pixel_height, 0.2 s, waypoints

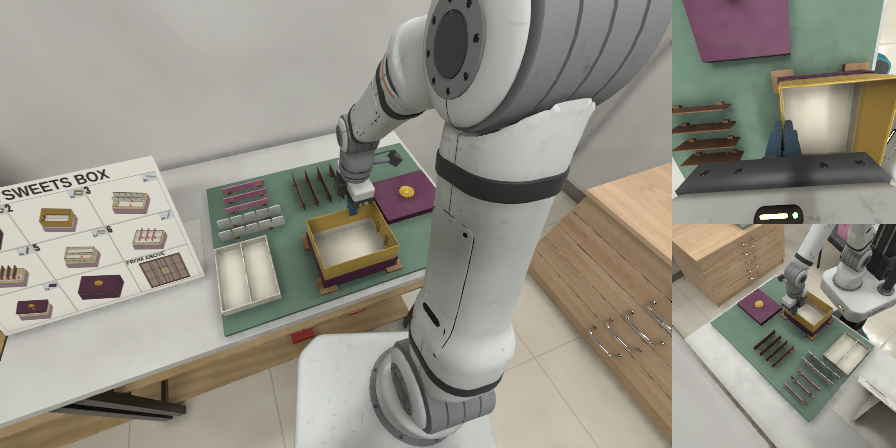R 41 550 452, 0 100 0, 34 0 -94, 2. Camera 651, 0 80 59, 100 0 0

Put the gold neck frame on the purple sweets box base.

R351213085500500500498
